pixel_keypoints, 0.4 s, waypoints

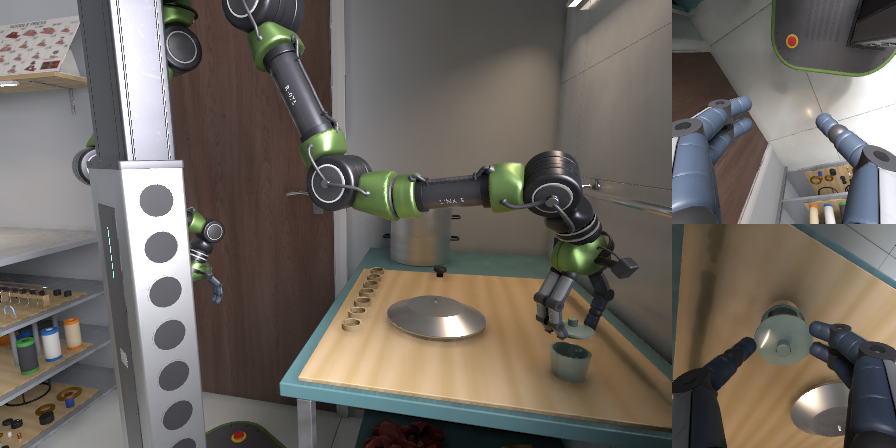R 377 159 594, 0 98 18, -96 5 -27, 52, tips 0 -37 145, 12 33 146, -12 33 146. L -419 253 1183, 12 95 28, -70 28 -65, 64, tips 0 41 145, 12 -40 146, -12 -40 146. Base. Camera 1163, -1 -98 -18

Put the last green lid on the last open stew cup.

R741568510746671506718678513t500506499i500496499m500495499 L360566500354627497381608502t500500500i500500500m500500500 B500500500
